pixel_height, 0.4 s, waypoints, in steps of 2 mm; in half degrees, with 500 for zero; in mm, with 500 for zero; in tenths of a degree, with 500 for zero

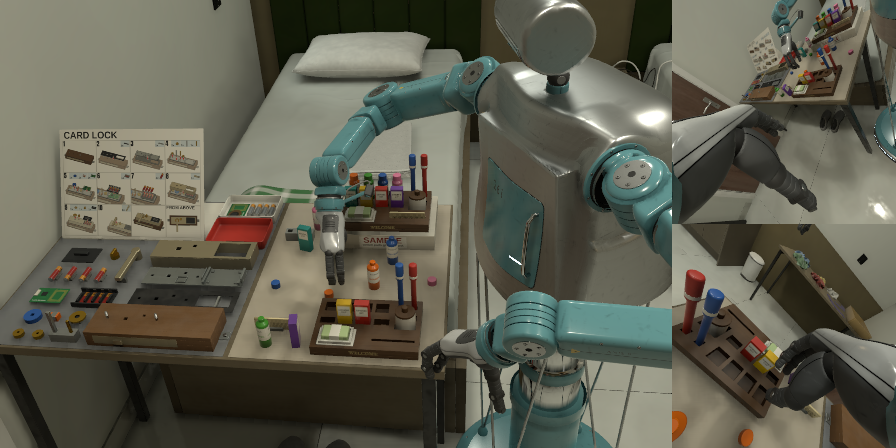R -79 936 1211, -1 100 1, -11 0 -99, 33, tips 15 23 125, 24 71 126, 6 71 126. L 125 810 743, 0 100 0, 72 1 -69, 96, tips 15 12 123, 21 -106 124, 4 -106 125. Base. Camera 1854, -5 55 83, 100 9 0

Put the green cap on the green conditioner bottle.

R327229462500486499499t500500500i500500500m500500500 L465385523
